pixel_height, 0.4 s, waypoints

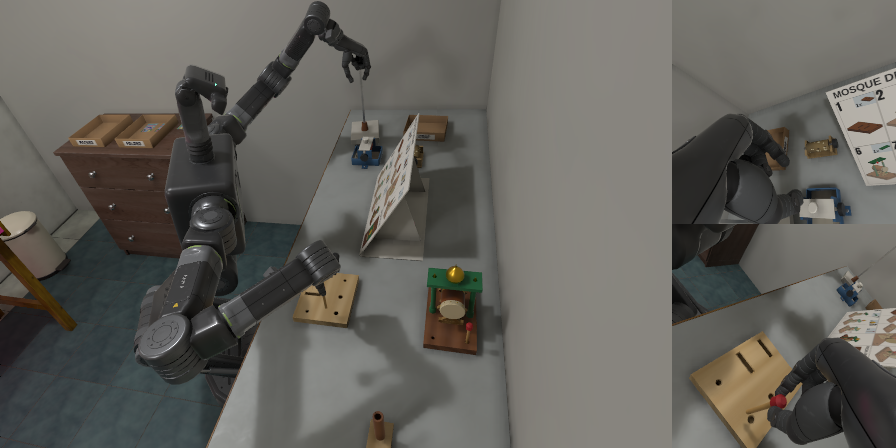R -127 789 672, 3 100 1, -12 0 99, 3, tips 15 33 124, 16 58 126, 7 45 63, -10 43 56, -22 41 51. L 8 542 1338, 0 100 0, -98 0 -20, 16, tips 15 -25 124, 15 -69 126, 6 -43 74, -10 -40 66, -21 -39 60. Base. Camera 925, -8 66 75, 99 12 0

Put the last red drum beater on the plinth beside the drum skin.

R341291133501553500497t501514496i502486495m500500500r500501500l501499501 L357076384500500500501t500499500i499501500m500499500r500500500l500500500 B500500500
